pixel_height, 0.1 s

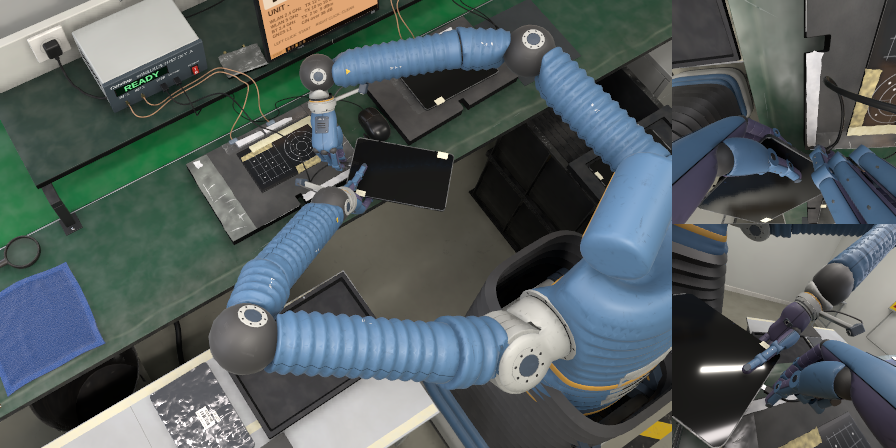R 77 1587 893, 31 94 -11, -17 -6 -98, 0, tips 15 33 144, 15 54 143, 6 37 67, -9 36 58. L 127 1590 866, 37 22 90, -18 -94 30, 2, tips 13 -36 145, 24 -52 141, 11 -53 145, -10 -59 140. Camera 1678, 4 91 41, 100 -4 0

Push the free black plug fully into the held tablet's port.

R343160089500506499500t503537493i507464479m501500500r500500500 L361170089500499499498t510457489i497511495m494524485r500517493
